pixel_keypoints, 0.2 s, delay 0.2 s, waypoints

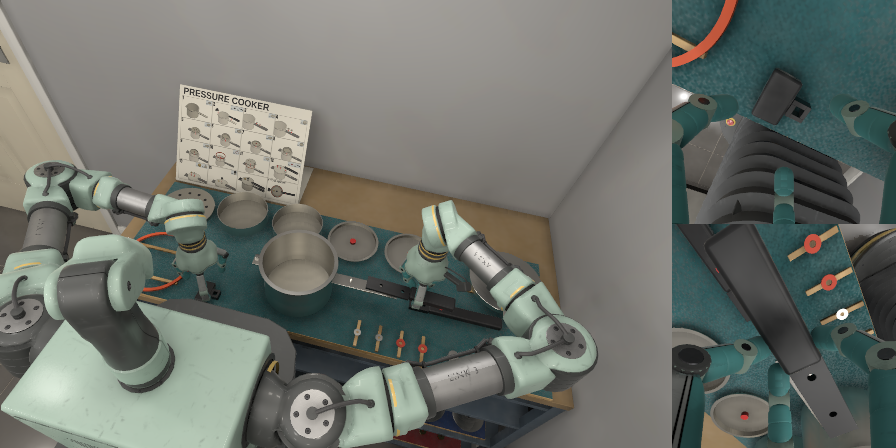R 187 152 957, -6 64 76, -95 19 -23, 28, tips 0 -20 144, 29 15 147, -13 3 144. L -327 139 1023, -7 64 76, 69 -52 50, 80, tips 0 48 147, 41 -24 147, -41 -24 146. Base. Camera 976, 7 -64 -76

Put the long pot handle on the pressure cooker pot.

R568552519564592516552597519t500503498i483492494m511502496 L360539500384565498352598502t500500500i500499500m499500500 B500500500
